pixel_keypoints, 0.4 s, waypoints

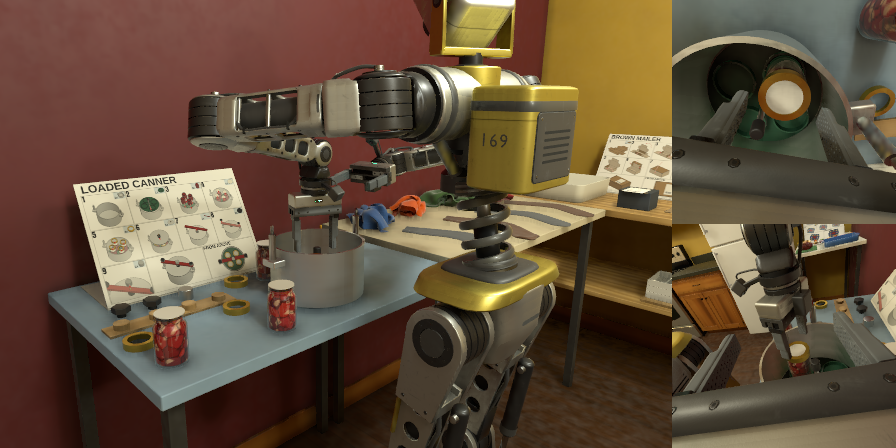R 38 -100 1255, -59 31 -74, -81 -15 57, 99. L -47 47 1176, -1 97 25, -93 9 -36, 74. Base. Camera 469, 0 -97 -24

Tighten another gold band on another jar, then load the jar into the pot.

R540420500 L470418483457504465482492501 B500500500
